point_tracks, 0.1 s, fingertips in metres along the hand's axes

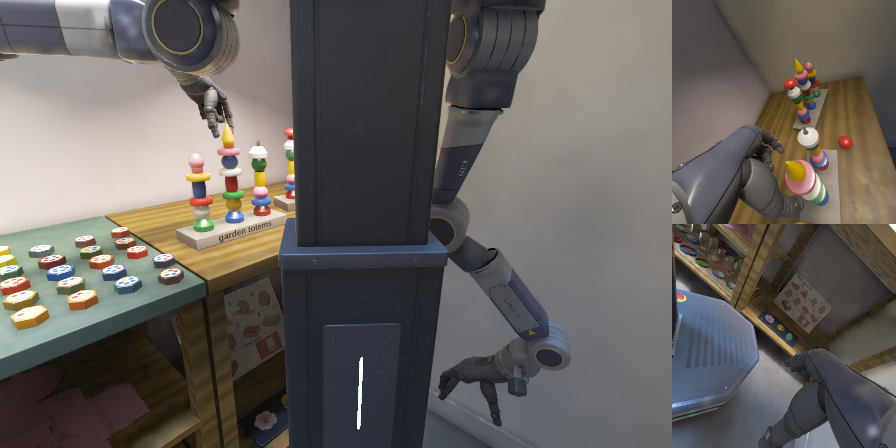R 293 401 771, -1 95 32, -80 -20 56, 96, tips 15 -12 123, 21 106 124, 4 106 125, -13 107 122, -28 104 102. L -280 -231 870, 19 93 30, -14 33 -93, 44, tips 15 -6 124, 15 -88 126, 6 -43 69, -10 -41 60, -22 -40 55. Base. Camera 1172, 1 -95 -32
0: (475.7, 360.6, 0.732)
1: (495.9, 418.9, 0.738)
2: (442.3, 392.7, 0.804)
3 thumb: (0.015, -0.012, 0.123)
4 index: (0.021, 0.106, 0.124)
5 middle: (0.004, 0.106, 0.125)
6 ring: (-0.013, 0.107, 0.122)
7 little: (-0.028, 0.104, 0.102)
10: (207.9, 78.8, 0.835)
11: (216.5, 131.0, 0.840)
12: (227.9, 128.9, 0.900)
13 thumb: (0.015, -0.006, 0.124)
14 index: (0.015, -0.088, 0.126)
15 middle: (0.006, -0.043, 0.069)
16 ring: (-0.010, -0.041, 0.060)
17 little: (-0.022, -0.040, 0.055)
base: (0.000, 0.000, 0.000)

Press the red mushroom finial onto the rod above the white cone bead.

0: (475.8, 360.7, 0.732)
1: (495.9, 419.1, 0.738)
2: (442.4, 392.8, 0.804)
10: (208.3, 69.3, 0.827)
11: (216.3, 122.3, 0.830)
12: (228.4, 120.5, 0.898)
13 thumb: (0.015, 0.000, 0.124)
14 index: (0.015, -0.093, 0.125)
15 middle: (0.006, -0.043, 0.073)
16 ring: (-0.010, -0.041, 0.065)
17 little: (-0.021, -0.040, 0.058)
